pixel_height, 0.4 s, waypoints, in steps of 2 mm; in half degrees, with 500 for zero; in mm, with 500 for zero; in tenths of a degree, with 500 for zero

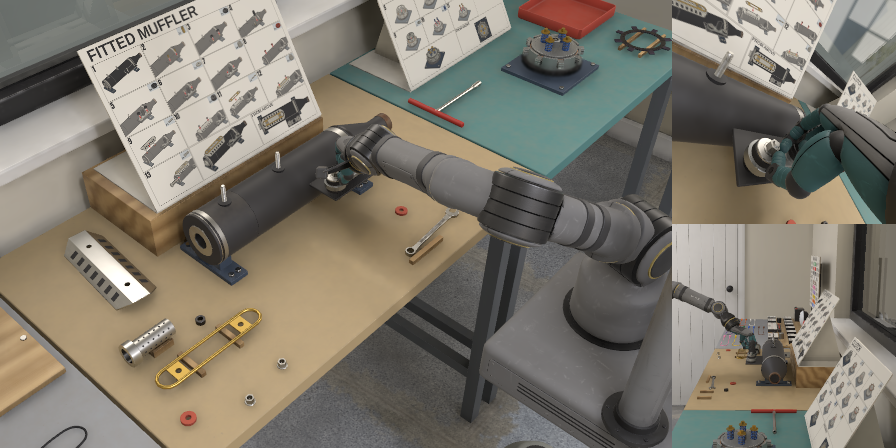R 10 894 1160, -13 97 21, -13 -23 96, 0, tips 16 31 90, 16 46 92, 6 37 52. Base. Camera 1828, 0 66 75, 100 0 0

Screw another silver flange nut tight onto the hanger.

R338174467499500501502t500497499i499503499m500500501 B500500500
